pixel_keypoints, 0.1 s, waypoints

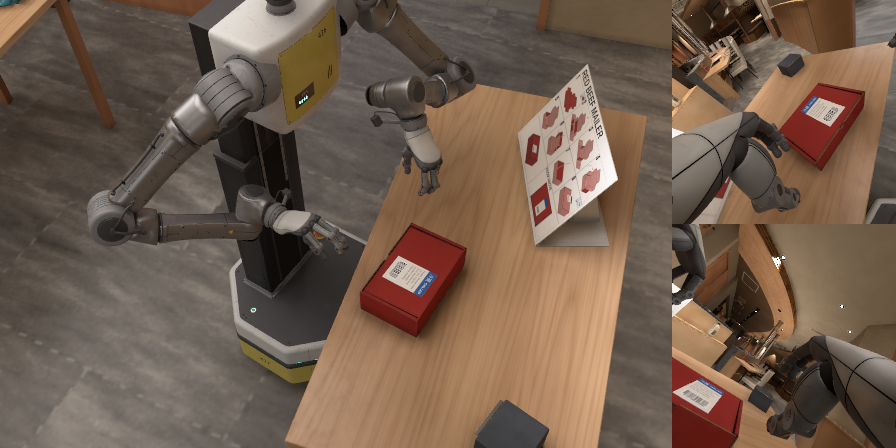R -8 63 1741, 67 73 16, 45 -22 -86, 64, tips 12 11 134, 25 91 135, 6 91 135, -11 44 71. L 198 -111 1848, -7 56 83, -57 -70 43, 54, tips 13 -15 134, 26 -86 136, 7 -85 136, -11 -43 71. Base. Camera 1592, -5 -62 -78

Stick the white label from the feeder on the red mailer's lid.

done
